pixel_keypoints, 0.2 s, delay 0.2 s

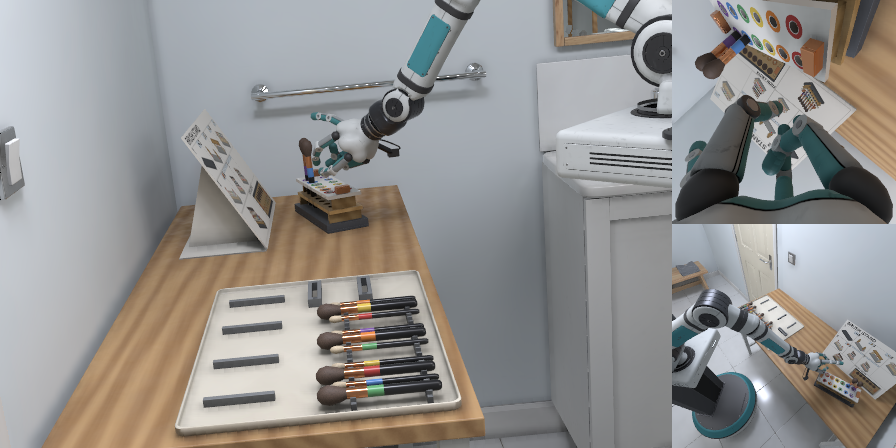R -22 -134 2083, -64 45 62, -59 24 -77, 22, tips 0 -16 146, -20 7 93, 12 16 146, -12 17 147, -110 -36 130. Base. Camera 571, -10 -96 -26

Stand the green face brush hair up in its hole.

R524355445497411444484417439t500500500i500500500m500500500r500500500l499499499 B500500500
